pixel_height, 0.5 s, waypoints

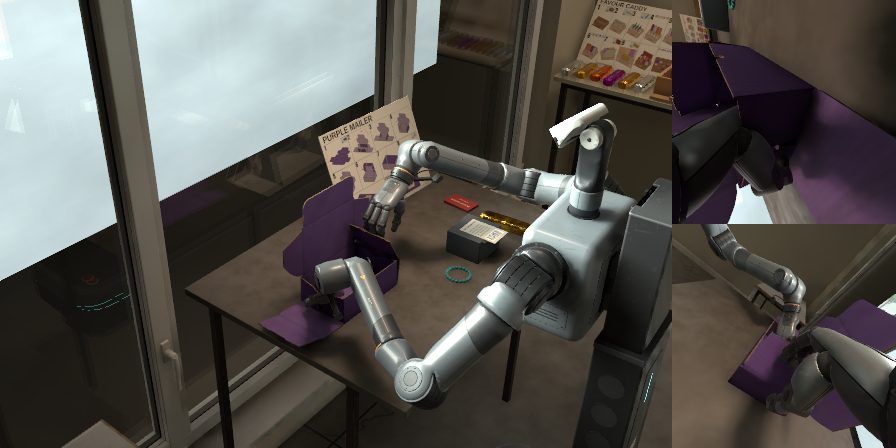R 134 1124 1787, -11 99 -13, -64 -17 -75, 52, tips 17 12 123, 27 81 125, 6 80 124, -16 81 121. L -61 1248 1630, -63 71 31, -64 -24 -73, 0, tips 15 -32 108, 24 -50 107, 6 -45 63, -14 -43 56. Camera 1263, 0 53 85, 100 0 0

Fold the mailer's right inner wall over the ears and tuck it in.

R374251091513500490501t500500500i500500500m500502501r500500500 L312305005500500500500t504487495i500506497m500500500r500500500
